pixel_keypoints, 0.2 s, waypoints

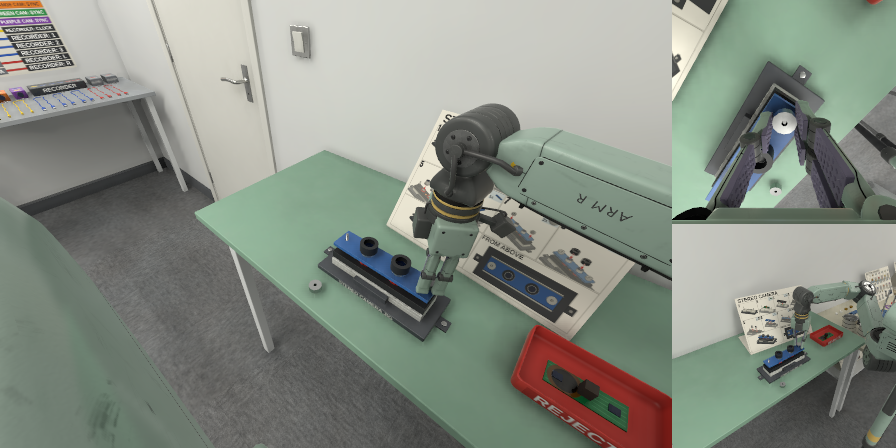R 162 91 479, 0 76 65, -14 64 -75, 24. Base. Camera 477, 0 -76 -65

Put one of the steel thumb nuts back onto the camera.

R610499500596567492589590508 B500500500
